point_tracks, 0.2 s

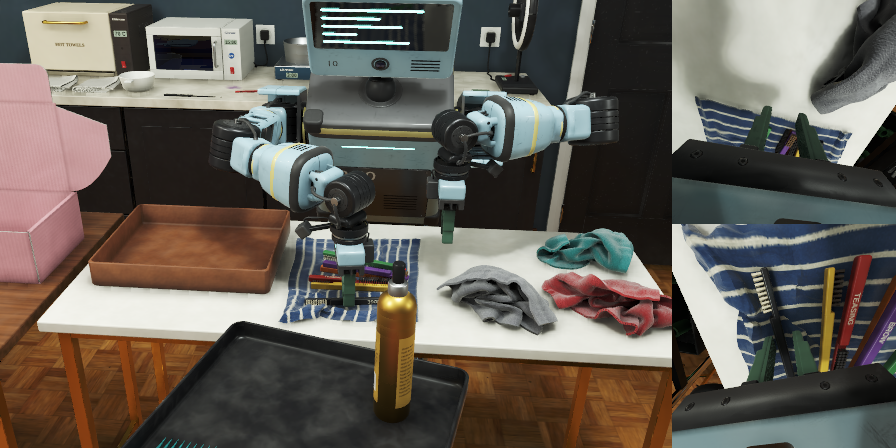R 23 136 1253, 0 91 42, -7 -42 91, 24. L 220 17 1313, 0 91 42, -10 42 -90, 33. Base. Camera 1477, 1 -90 -43
0: (348.0, 237.8, 1.203)
1: (348.3, 300.7, 1.233)
2: (346.3, 288.8, 1.273)
10: (450.2, 175.1, 1.263)
11: (446.6, 237.5, 1.289)
12: (445.1, 226.1, 1.337)
base: (0.000, 0.000, 0.000)

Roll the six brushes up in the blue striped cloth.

0: (348.0, 237.7, 1.203)
1: (348.3, 300.4, 1.234)
2: (346.4, 288.9, 1.272)
